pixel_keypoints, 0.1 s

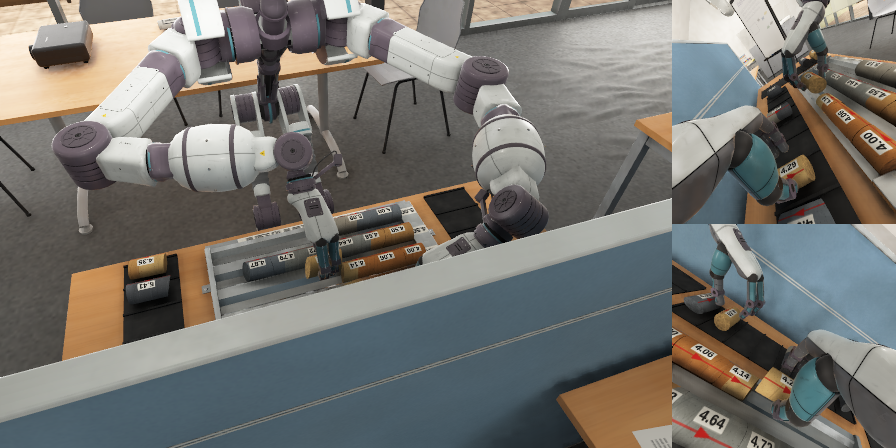R -27 83 1035, 4 78 63, 31 59 -75, 41, tips 21 28 153, 30 89 155, 6 89 155. L 208 147 987, -10 73 67, 93 -18 32, 49, tips 21 -23 153, 30 -93 155, 6 -92 155. Base. Camera 873, -1 -71 -71

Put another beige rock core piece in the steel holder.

R484503518485554511490573523t503530492i499480495m500490497 L606552516605603514580612516t501500500i500500500 B500500500
